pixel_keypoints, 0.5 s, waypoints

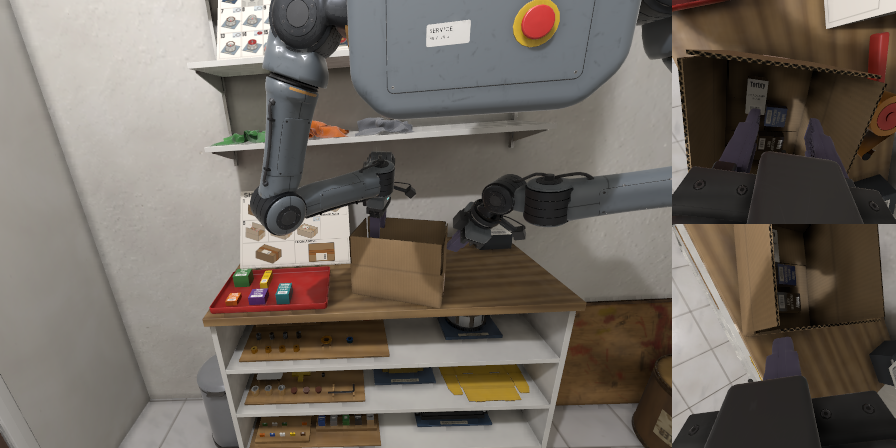R 305 56 824, -21 56 80, 22 -77 60, 0. L 129 14 985, 3 85 52, 39 -49 78, 52. Base. Camera 545, -7 -94 -34

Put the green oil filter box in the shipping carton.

R642491500616537497616524503 L520442479521471505511494522 B500500500
